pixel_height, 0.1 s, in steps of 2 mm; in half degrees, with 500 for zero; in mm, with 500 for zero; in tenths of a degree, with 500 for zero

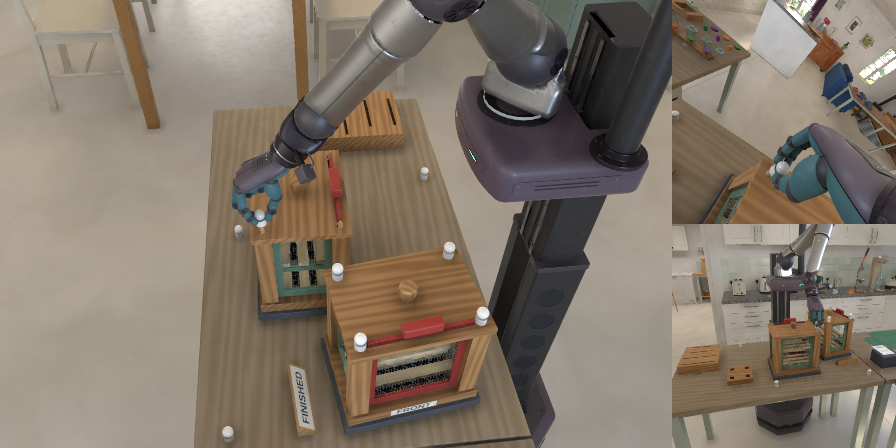R -143 803 801, 0 100 0, -99 0 -10, 10, tips 15 33 124, 24 57 125, 7 58 125, -10 43 56, -22 42 51. Base. Camera 1915, 0 72 70, 100 0 0

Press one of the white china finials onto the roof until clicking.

R260216555504500507490t501516495i498493497m499490495r500500500l500500500 B500500500
